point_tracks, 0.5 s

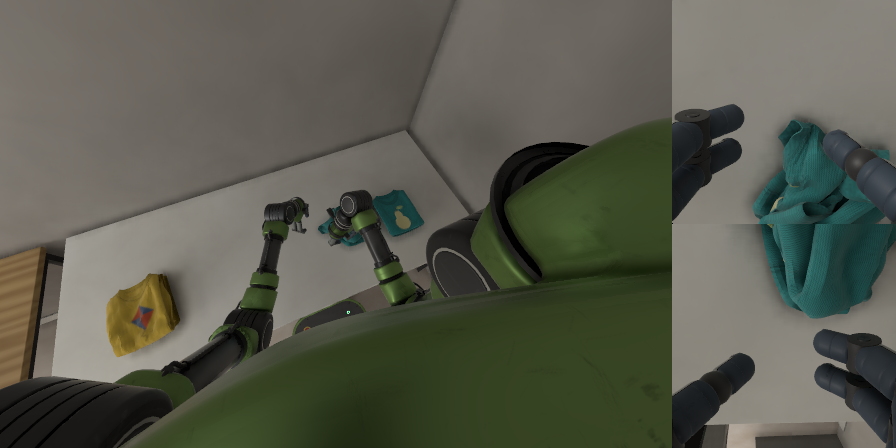R 31 52 864, 13 32 94, 80 -59 9, 35, tips 0 -27 145, 12 26 147, -12 26 147. L -134 -9 948, 13 38 91, 26 -90 34, 48, tips 0 33 146, 12 -32 147, -12 -33 147. Base. Camera 964, 0 -43 -90
0: (339.7, 226.9, 0.751)
1: (337.3, 240.7, 0.861)
2: (348.8, 232.1, 0.866)
3: (0.000, -0.027, 0.145)
4: (0.012, 0.026, 0.147)
5: (-0.012, 0.026, 0.147)
10: (295.1, 208.2, 0.838)
11: (305.8, 213.6, 0.959)
12: (300.8, 228.2, 0.936)
13: (0.000, 0.033, 0.146)
14: (0.012, -0.032, 0.147)
15: (-0.012, -0.033, 0.147)
base: (0.000, 0.000, 0.000)

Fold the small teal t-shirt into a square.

0: (347.2, 231.2, 0.737)
1: (343.6, 244.5, 0.847)
2: (355.7, 236.2, 0.852)
4: (0.012, 0.026, 0.146)
5: (-0.012, 0.026, 0.146)
10: (307.2, 208.0, 0.866)
11: (314.8, 214.2, 0.988)
12: (308.9, 227.9, 0.962)
13: (0.000, 0.034, 0.146)
14: (0.012, -0.032, 0.146)
15: (-0.012, -0.032, 0.147)
